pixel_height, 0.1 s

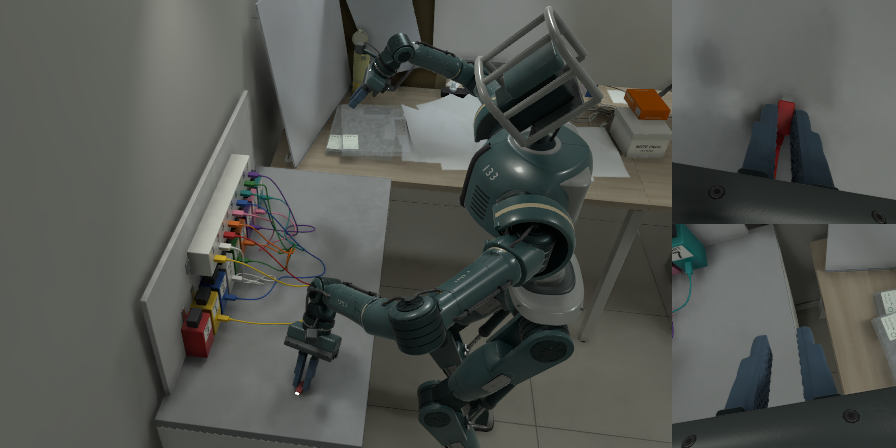R 68 915 1603, -57 82 8, 13 -1 99, 22. L -54 1159 818, -24 82 -52, -91 0 42, 12. Base. Camera 1175, 1 65 76, 100 -2 0

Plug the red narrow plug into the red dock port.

R353100260 L301380019500500500488 B500500500
